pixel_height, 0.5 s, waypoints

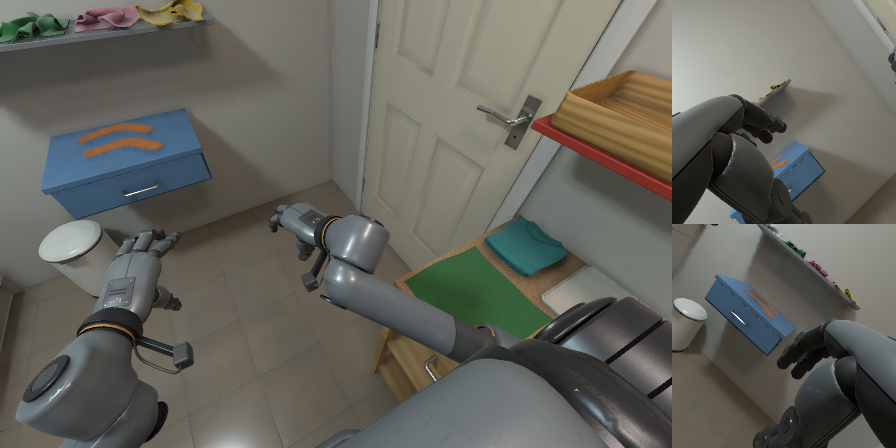R -96 475 382, -29 91 29, -64 -41 65, 67, tips 17 5 124, 27 88 125, 6 88 125, -13 40 66. L -285 426 273, -11 78 61, 14 62 -77, 96, tips 17 13 122, 29 -106 123, 6 -107 125, -18 -107 121. Base. Head -28 48. Camera 660, 0 74 67, 100 0 0

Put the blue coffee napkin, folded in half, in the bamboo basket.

R290239185t500500500i500500500m500500500r500500500 L170270234t500500500 B500500362 E501500
